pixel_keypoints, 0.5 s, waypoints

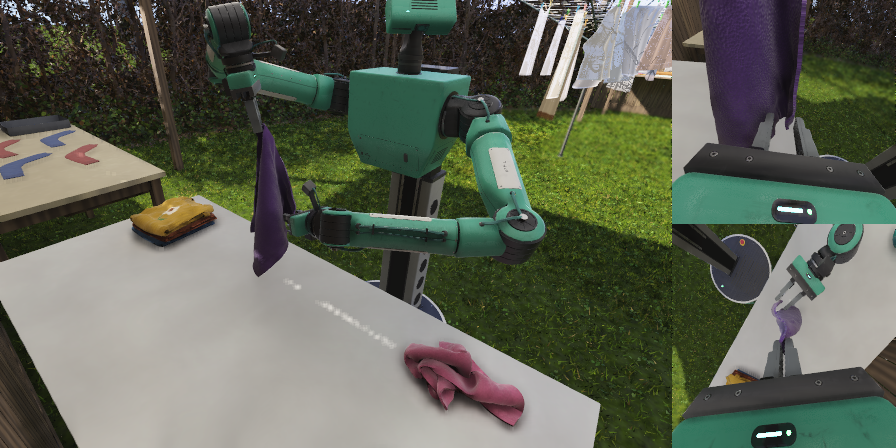R -183 -227 808, 17 85 50, 5 50 -86, 4. L -114 -21 930, -55 -14 82, 82 -25 51, 30. Base. Camera 1461, 3 -87 -49

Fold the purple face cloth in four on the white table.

R406271500422352496420354504 L479496500465483500449490500 B500500500
